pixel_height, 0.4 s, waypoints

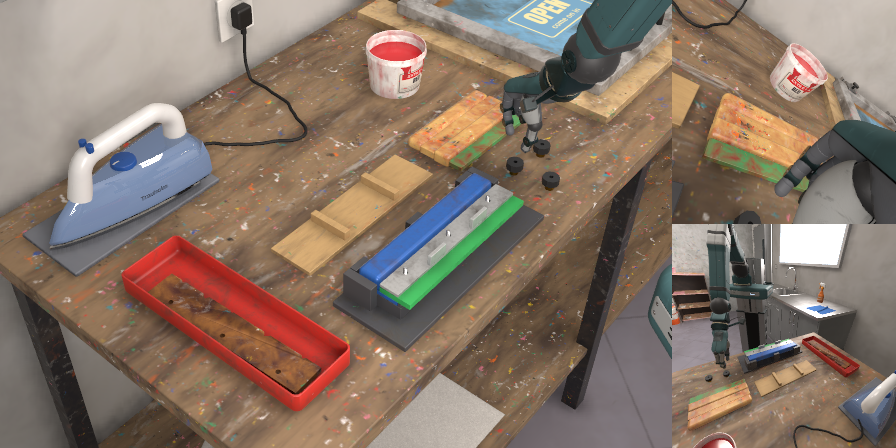R 281 874 1161, 0 100 -1, -38 1 92, 18, tips 16 23 124, 16 70 125, 6 43 74. Base. Camera 955, -1 67 74, 100 1 0

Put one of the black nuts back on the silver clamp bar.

R517150045501500500507t500496500i499505500m500500501 B500500500
